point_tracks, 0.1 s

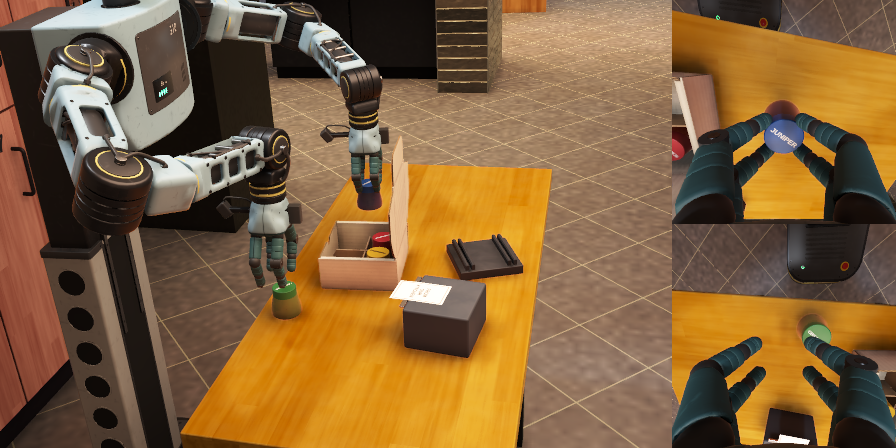R -102 81 1410, 7 92 38, 21 -38 90, 43, tips 19 -30 131, 19 29 131, -19 29 131, -19 -29 131. L 69 -87 1746, 9 86 50, 13 -51 85, 22, tips 19 19 130, 19 -19 130, -19 -18 130, -19 18 130. Base. Camera 791, -8 -90 -44
0: (268.5, 204.9, 1.365)
1: (270.1, 278.7, 1.382)
2: (280.3, 262.6, 1.439)
3: (0.019, -0.030, 0.131)
4: (0.019, 0.029, 0.131)
5: (-0.019, 0.029, 0.131)
6: (-0.019, -0.029, 0.131)
10: (363.5, 129.4, 1.687)
11: (368.7, 177.1, 1.764)
12: (366.7, 186.3, 1.729)
13: (0.019, 0.019, 0.130)
14: (0.019, -0.019, 0.130)
15: (-0.019, -0.018, 0.130)
16: (-0.019, 0.018, 0.130)
base: (0.000, 0.000, 0.000)

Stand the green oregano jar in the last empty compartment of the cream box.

0: (272.9, 204.4, 1.401)
1: (274.0, 277.0, 1.415)
2: (284.5, 260.2, 1.476)
3: (0.019, -0.033, 0.131)
4: (0.019, 0.032, 0.131)
5: (-0.019, 0.032, 0.131)
6: (-0.019, -0.032, 0.131)
10: (357.4, 129.0, 1.638)
11: (362.9, 179.6, 1.709)
12: (361.1, 185.8, 1.686)
13: (0.019, 0.006, 0.125)
14: (0.020, 0.001, 0.121)
15: (-0.018, 0.001, 0.122)
16: (-0.018, -0.001, 0.122)
